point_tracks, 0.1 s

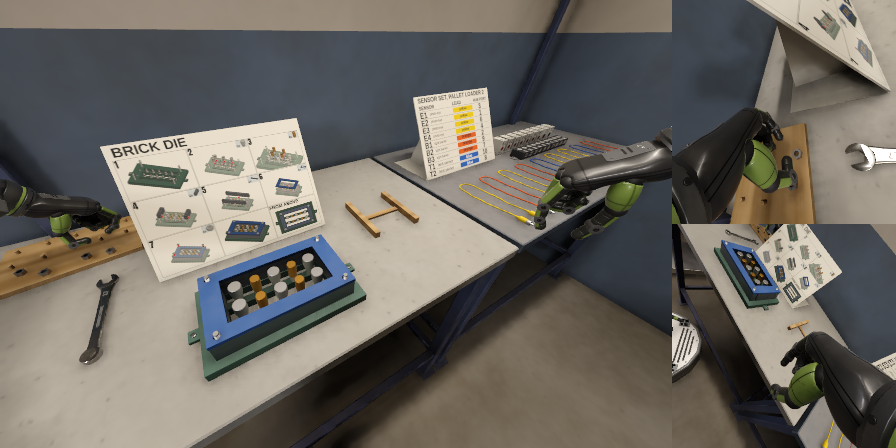R 357 5 377, 0 78 62, -87 -31 39, 19, tips 15 23 124, 15 71 126, 7 43 74, -10 40 66, -21 40 60. L -564 36 569, 1 79 61, -53 53 -66, 15, tips 17 -25 106, 17 -68 108, 6 -44 75, -10 -40 66, -22 -39 60. Base. Camera 439, 0 -78 -62
0: (614.8, 152.7, 0.303)
1: (575.2, 229.7, 0.370)
2: (544.9, 222.1, 0.385)
3: (0.015, 0.023, 0.124)
4: (0.015, 0.071, 0.126)
5: (0.007, 0.043, 0.074)
6: (-0.010, 0.040, 0.066)
7: (-0.021, 0.040, 0.060)
10: (63.9, 194.8, 0.496)
11: (90.9, 242.2, 0.558)
12: (108.4, 233.8, 0.581)
13: (0.017, -0.025, 0.106)
14: (0.017, -0.068, 0.108)
15: (0.006, -0.044, 0.075)
16: (-0.010, -0.040, 0.066)
17: (-0.022, -0.039, 0.060)
base: (0.000, 0.000, 0.000)

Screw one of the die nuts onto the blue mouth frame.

0: (615.6, 152.5, 0.302)
1: (575.9, 229.9, 0.368)
2: (545.2, 222.1, 0.384)
4: (0.016, 0.071, 0.125)
6: (-0.010, 0.040, 0.065)
10: (73.7, 205.0, 0.513)
11: (98.4, 249.6, 0.576)
12: (115.3, 241.2, 0.599)
16: (-0.010, -0.040, 0.067)
17: (-0.021, -0.039, 0.060)
